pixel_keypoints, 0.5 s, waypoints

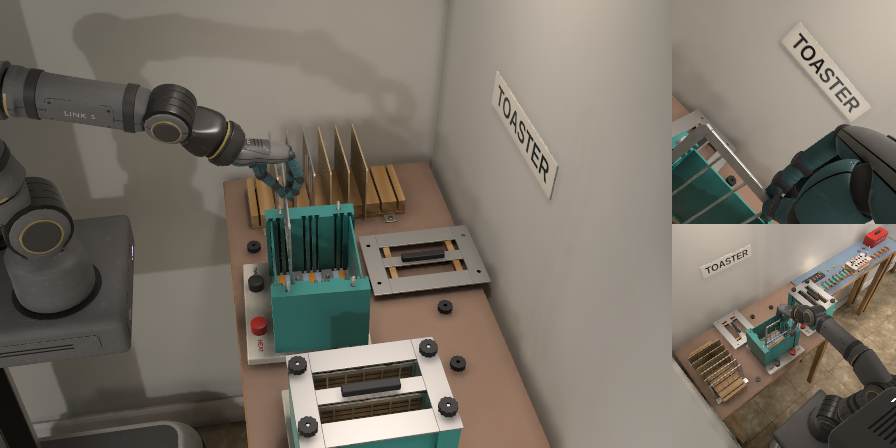R -78 -51 1182, 24 71 66, 96 -27 -5, 0, tips 13 36 103, 17 44 105, 3 45 105. Base. Camera 1009, 0 -76 -65

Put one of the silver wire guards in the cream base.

R424354513440454508456448508t507538471i498471480m502483489 B500500500
